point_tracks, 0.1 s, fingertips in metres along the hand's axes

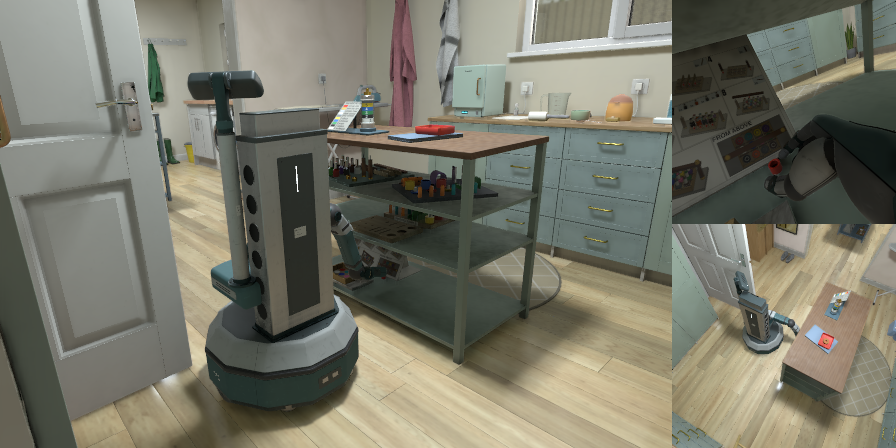R 216 250 2244, 4 21 98, 100 -2 -3, 18, tips 15 24 125, 16 70 126, 6 44 74. Base. Camera 1050, -4 -95 -30
0: (378.6, 269.2, 2.127)
1: (373.5, 271.9, 2.244)
2: (380.9, 271.7, 2.243)
3 thumb: (0.015, 0.024, 0.125)
4 index: (0.016, 0.070, 0.126)
5 middle: (0.006, 0.044, 0.074)
base: (0.000, 0.000, 0.000)

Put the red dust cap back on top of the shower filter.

0: (381.5, 269.1, 2.144)
1: (376.3, 271.8, 2.261)
2: (383.7, 271.7, 2.260)
3 thumb: (0.015, 0.023, 0.125)
4 index: (0.015, 0.070, 0.126)
